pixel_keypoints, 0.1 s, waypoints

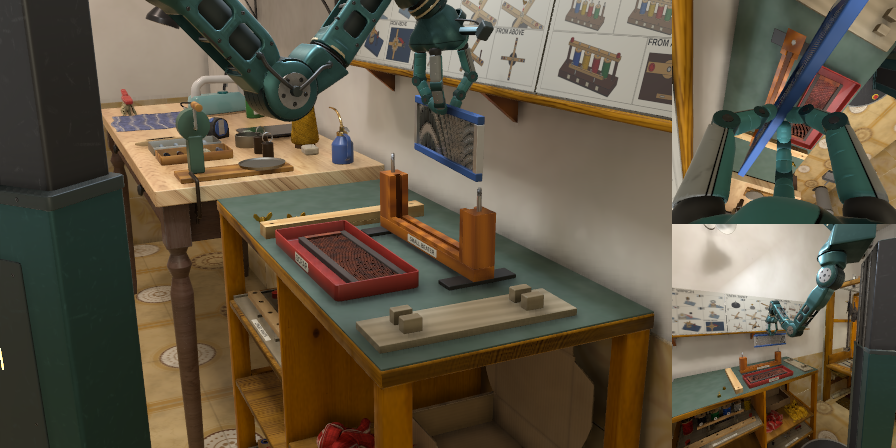R 176 -195 1286, 10 95 31, -97 17 -20, 10, tips 0 -18 152, 10 6 149, -10 6 150. Base. Camera 481, -3 -96 -29

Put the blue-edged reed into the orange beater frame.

R590214549599318549589321549t500512495i493495496m507495496 B500500500
